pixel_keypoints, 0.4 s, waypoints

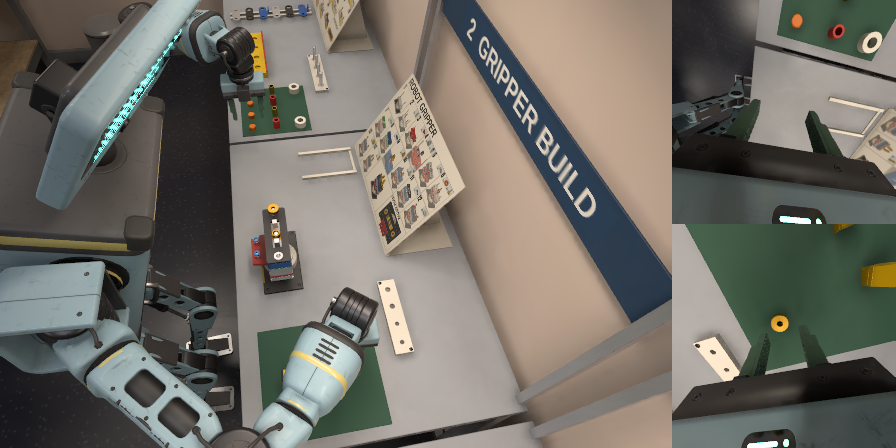R 25 279 927, -4 58 81, -99 6 -9, 42. L -249 -314 1188, -2 58 82, 98 -13 12, 64. Base. Camera 971, 3 -57 -82

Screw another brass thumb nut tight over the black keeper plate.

R516665506525690507498696504 L405280499427332500397337500 B500500500
